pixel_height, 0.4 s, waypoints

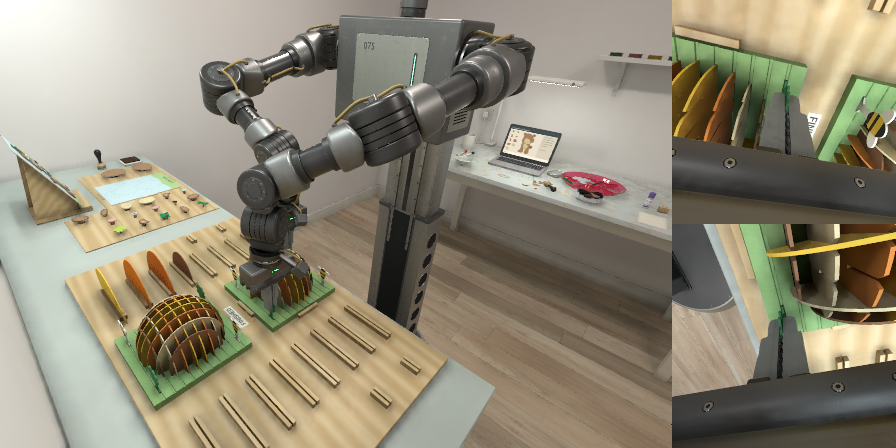R -109 545 793, 0 100 0, -69 0 -73, 2. L -119 545 575, 0 100 0, -69 0 -72, 2. Base. Camera 613, 3 50 87, 100 -5 0

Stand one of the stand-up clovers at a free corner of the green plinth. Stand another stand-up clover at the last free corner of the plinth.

R286248067500500500507 L269303068500500500515 B500500500
